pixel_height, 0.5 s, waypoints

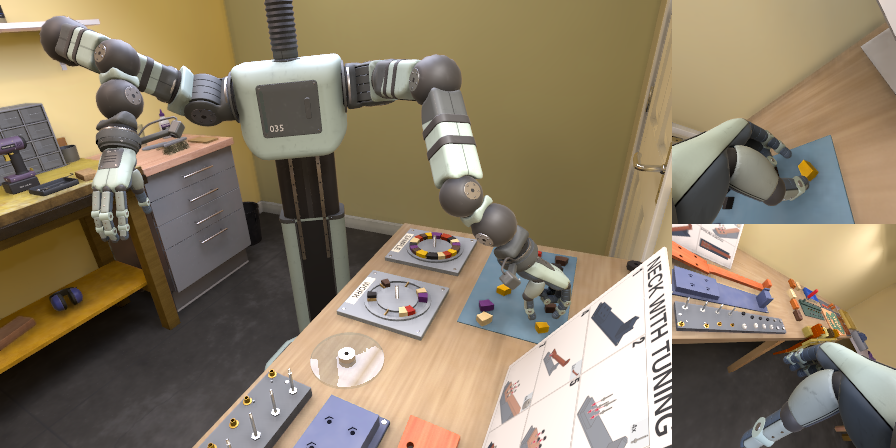R -356 254 602, 0 100 0, 1 0 -100, 81, tips 13 -10 103, 18 89 104, 3 90 105, -11 90 102. L 325 489 579, 0 100 -1, -100 0 3, 16, tips 13 -20 104, 13 -59 105, 6 -36 62, -8 -34 55. Base. Camera 526, -4 43 90, 100 9 0

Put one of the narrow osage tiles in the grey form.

R134219272500500500500 L541322017500500500501t500500500i500500500m500500500r500500500 B500500500
